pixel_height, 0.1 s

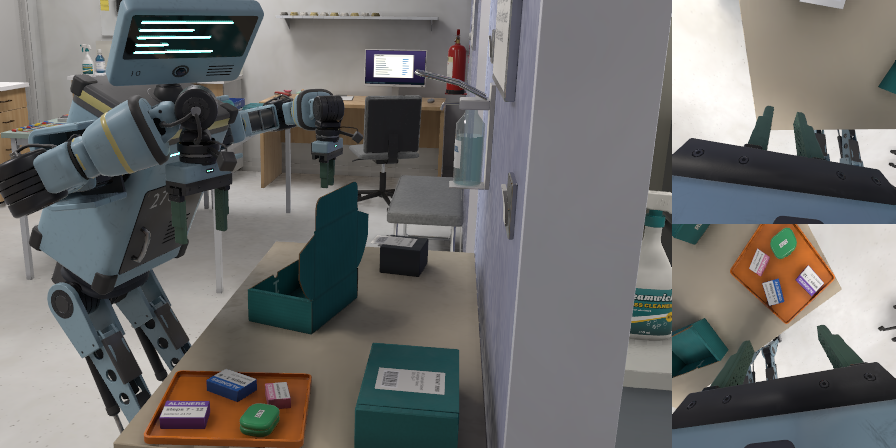R -226 359 1201, 0 100 0, -57 0 -82, 86. L -20 458 2011, -1 100 1, -39 0 -92, 28. Base. Camera 672, 0 28 96, 100 -1 0

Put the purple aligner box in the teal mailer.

R199243291500492500482 L326181214 B500500500
